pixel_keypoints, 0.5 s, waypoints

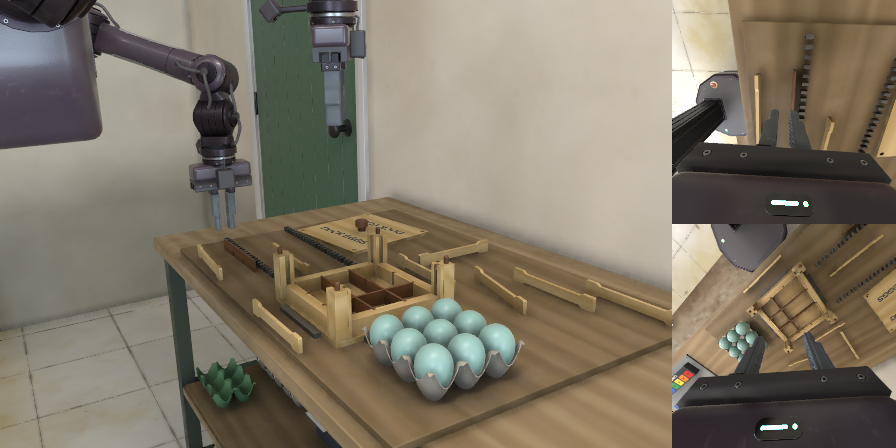R -1 -156 886, 3 96 27, 9 -28 96, 54. L -220 -2 1228, 3 96 28, 90 -15 41, 14. Base. Camera 416, -3 -96 -28

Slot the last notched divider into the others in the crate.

R546326427526468447567456413 L394425499408512499391516498 B501500500
